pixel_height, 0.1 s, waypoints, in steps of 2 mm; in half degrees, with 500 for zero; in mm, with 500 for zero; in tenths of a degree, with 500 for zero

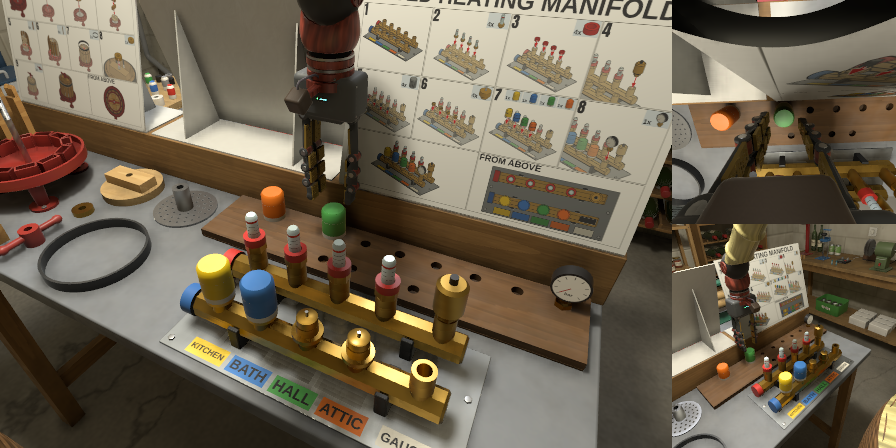R -11 362 578, 0 100 -1, 89 0 -46, 46. Base. Camera 1322, -1 60 80, 100 2 0

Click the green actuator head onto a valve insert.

R332189477501501500500 B500500500
